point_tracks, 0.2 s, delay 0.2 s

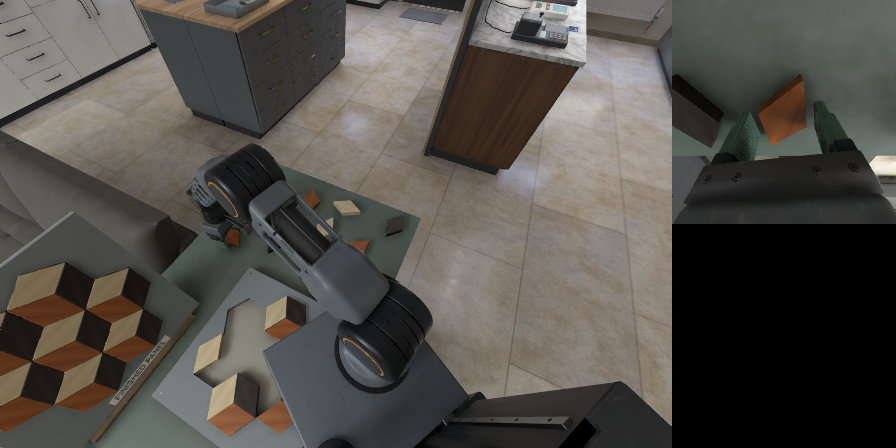R -335 33 874, 0 57 82, -29 78 -55, 68. Base. Camera 1600, 0 -57 -82
0: (214.7, 210.0, 0.775)
1: (234.9, 222.5, 0.898)
2: (221.0, 245.0, 0.850)
base: (0.000, 0.000, 0.000)

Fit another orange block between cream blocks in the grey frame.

0: (214.7, 210.0, 0.775)
1: (233.4, 224.9, 0.892)
2: (222.6, 242.3, 0.855)
base: (0.000, 0.000, 0.001)
